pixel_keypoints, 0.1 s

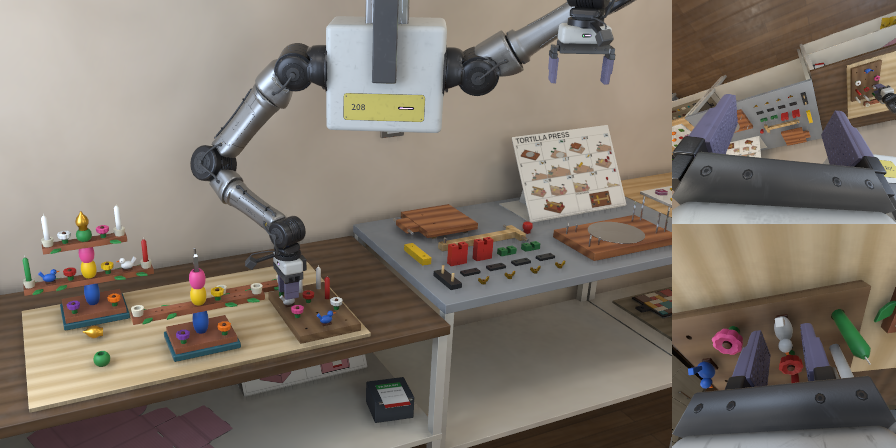R -128 180 2046, 0 92 39, -39 -36 85, 37. L 500 -303 1551, 0 92 39, -99 -4 10, 94. Base. Camera 1037, 0 -92 -39

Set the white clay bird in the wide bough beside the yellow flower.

R451547503 L747190500 B500500500
